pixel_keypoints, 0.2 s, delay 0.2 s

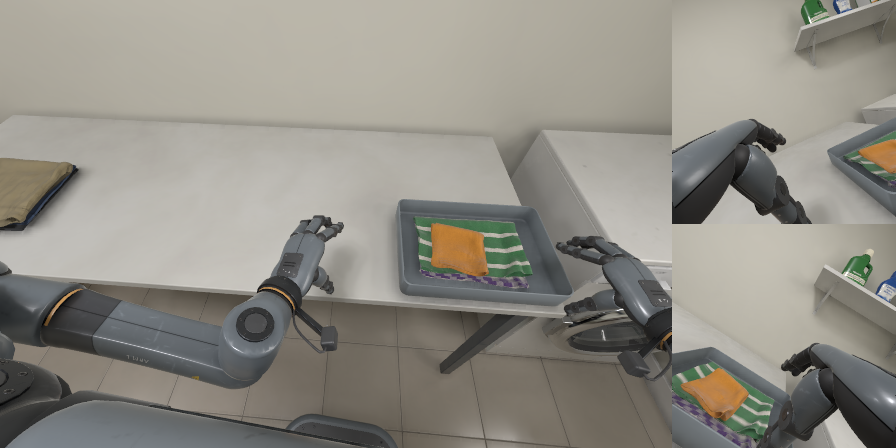R 428 95 532, -11 10 99, 6 -99 11, 96, tips 17 -12 122, 29 101 125, 6 106 125, -18 106 121. L -10 60 542, 37 12 92, -6 99 -10, 96, tips 17 12 122, 29 -105 124, 6 -106 125, -18 -106 121. Base. Head 9 52. Camera 1466, 0 -62 -78

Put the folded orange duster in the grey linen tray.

R810586499734623500732531499t500499500i500505498m500501500r500501500 L461544500491594501495501501t500500500i500499500m500500500r500499500 B500500500
